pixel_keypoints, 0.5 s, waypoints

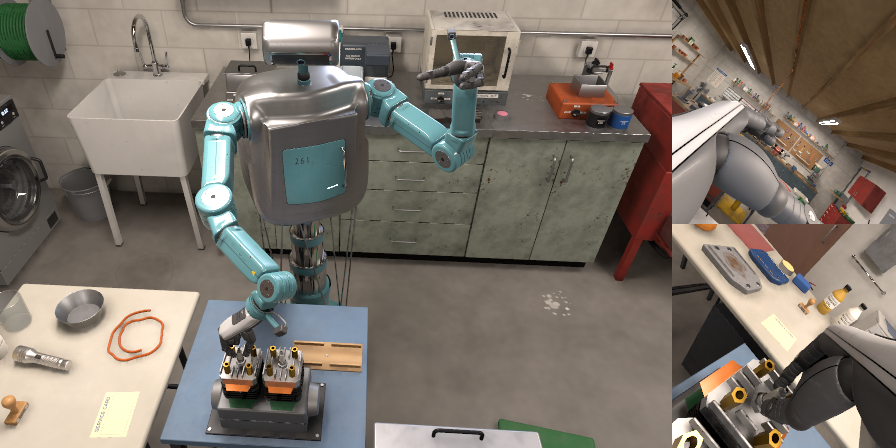R -235 311 1244, -1 78 62, -99 8 -12, 6, tips 17 31 125, 16 60 126, 7 45 70. L 221 -300 1060, -80 33 -50, -59 -27 76, 96, tips 15 12 123, 21 -106 124, 4 -106 125. Base. Camera 2015, 0 -78 -62

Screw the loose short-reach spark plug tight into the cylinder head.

R397640500406689500398690500t491510499i509491499m500500499 L643267500 B500500500
